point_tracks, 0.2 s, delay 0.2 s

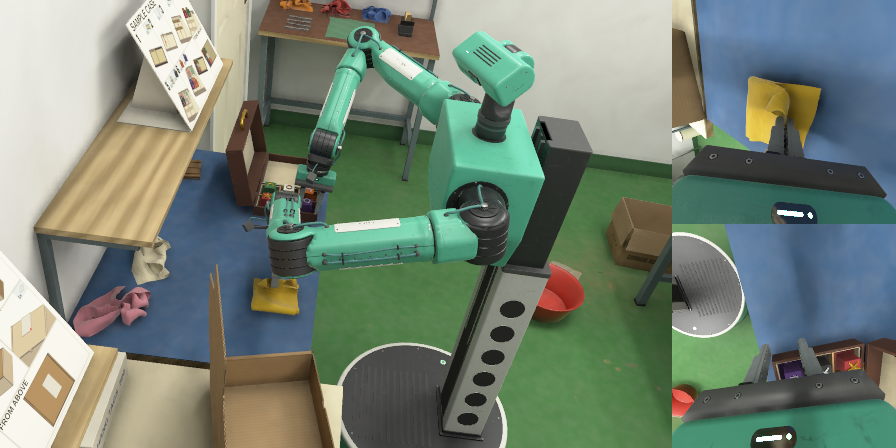R -80 -52 1907, -23 82 53, -97 -21 -9, 41. L -163 157 1738, -14 99 9, -3 -9 100, 3. Base. Camera 2007, 13 -78 -61
0: (316.3, 170.2, 1.843)
1: (317.8, 207.6, 1.910)
2: (297.5, 203.2, 1.904)
10: (279.9, 237.6, 1.727)
11: (274.2, 280.9, 1.749)
12: (273.7, 282.5, 1.727)
base: (0.000, 0.000, 0.000)

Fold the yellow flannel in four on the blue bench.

0: (316.3, 170.2, 1.843)
1: (317.8, 207.6, 1.909)
2: (297.6, 203.2, 1.904)
10: (280.0, 238.1, 1.732)
11: (274.4, 281.3, 1.754)
12: (273.8, 282.9, 1.730)
